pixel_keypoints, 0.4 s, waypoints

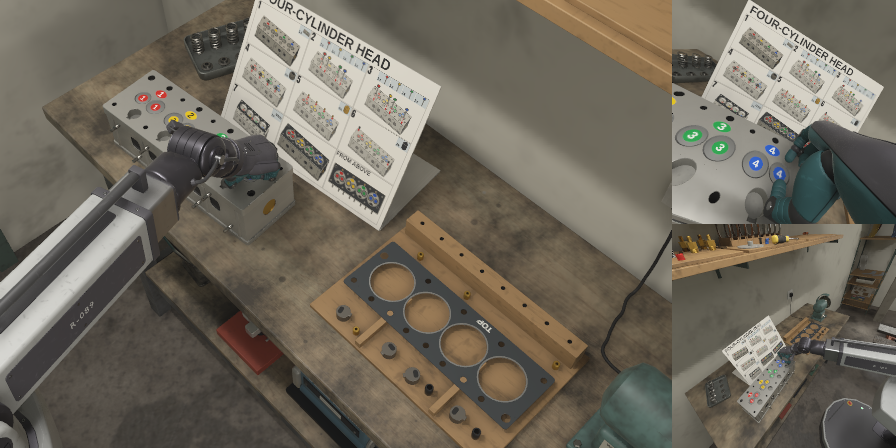R -152 -88 1490, -8 46 89, 77 -54 35, 9, tips 18 26 105, 17 68 106, 7 32 75, -8 29 68, -17 31 60. Base. Camera 1274, 0 -58 -81

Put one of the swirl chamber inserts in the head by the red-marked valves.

R413358488404423488422406490t499495500i499507500m499503511r499500507l499501507 B500500500
